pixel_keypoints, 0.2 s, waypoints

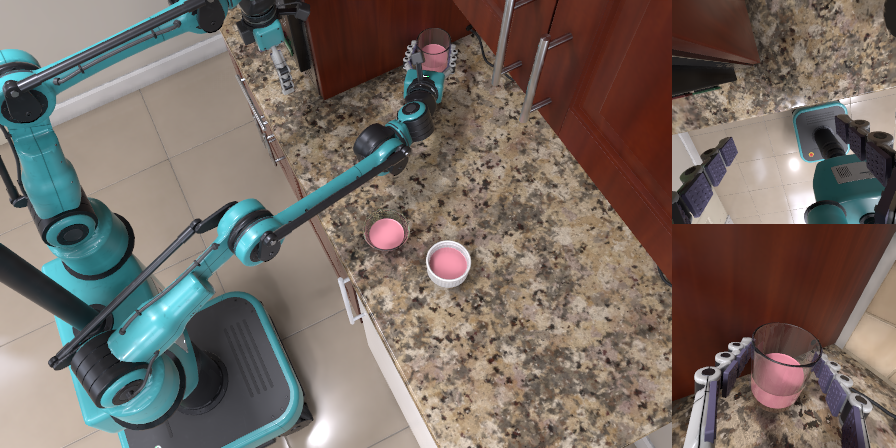R 225 -404 1509, 23 -75 62, 97 15 -18, 77. L -123 -319 1346, 10 43 90, 43 80 -43, 116. Camera 2202, -10 -42 -90

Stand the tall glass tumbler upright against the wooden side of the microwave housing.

R587285502577235501613241502 L428209500453304500428236500
